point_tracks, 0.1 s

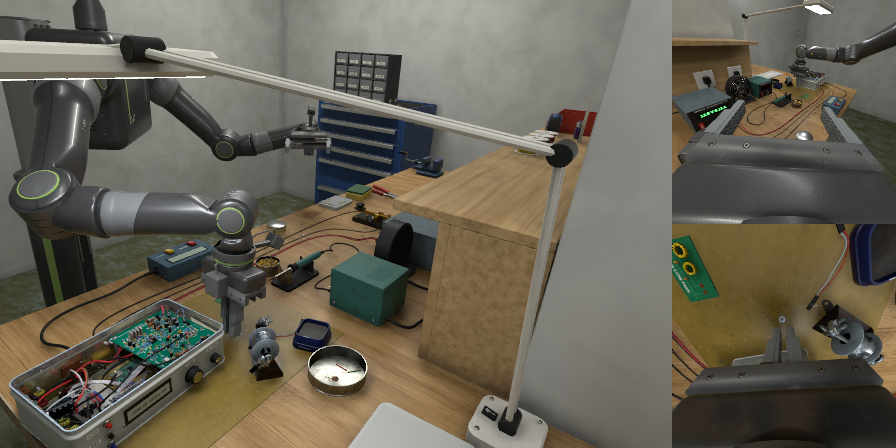R -182 180 728, -11 94 32, 79 27 -54, 7. L -84 -224 1244, 3 45 -89, -100 -1 -3, 110. Camera 478, 6 -92 -38
0: (232.7, 263.6, 0.690)
1: (225.7, 323.2, 0.735)
2: (235.9, 329.5, 0.720)
10: (308.1, 137.4, 1.351)
11: (285.0, 147.7, 1.242)
12: (328.7, 148.4, 1.246)

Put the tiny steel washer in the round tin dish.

0: (233.3, 266.2, 0.692)
1: (225.6, 325.3, 0.737)
2: (236.4, 332.0, 0.722)
10: (308.1, 137.5, 1.351)
11: (285.1, 147.8, 1.242)
12: (328.7, 148.4, 1.246)
